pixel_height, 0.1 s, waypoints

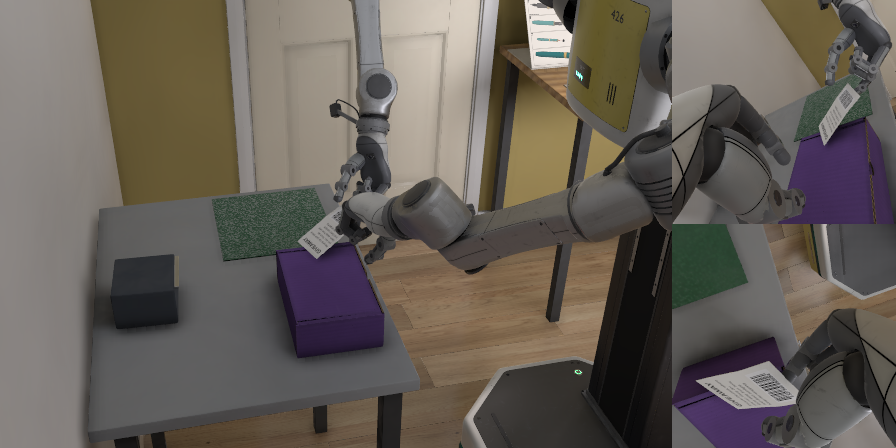R 15 761 1334, -50 37 -78, 49 87 10, 19, tips 15 27 135, 16 78 135, 7 47 80, -11 43 71. L 42 709 1101, -20 94 28, 56 35 -75, 14, tips 15 -30 134, 17 -74 136, 7 -47 80, -11 -43 71. Base. Camera 898, 0 52 86, 100 0 0

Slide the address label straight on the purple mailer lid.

R344203138500500502491t502509500i500499500m500500500r500500500 L344253179500499499493t501495500i500505500m500500500r500500500 B500500500
